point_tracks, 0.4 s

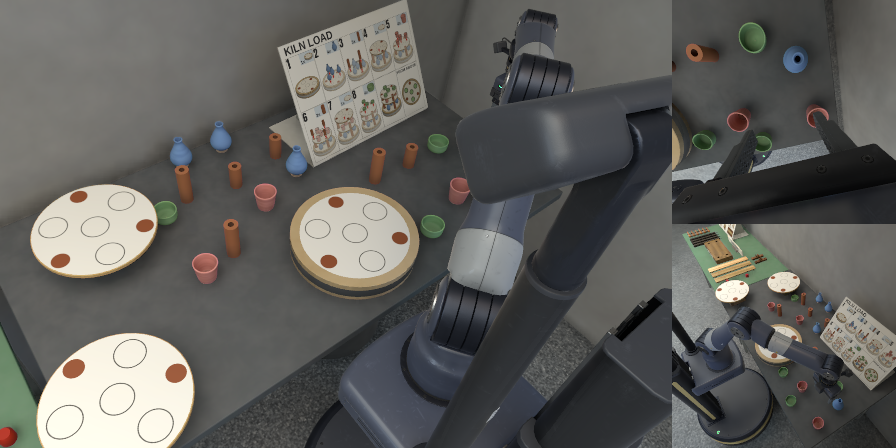R 388 -246 1298, -7 66 75, 76 -45 47, 77. Base. Camera 974, 7 -65 -75
0: (518.8, 72.6, 1.208)
1: (489.1, 124.7, 1.275)
2: (515.2, 109.5, 1.320)
base: (0.000, 0.000, 0.000)

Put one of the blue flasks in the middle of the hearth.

0: (498.2, 73.6, 1.297)
1: (471.8, 122.5, 1.364)
2: (496.1, 107.8, 1.410)
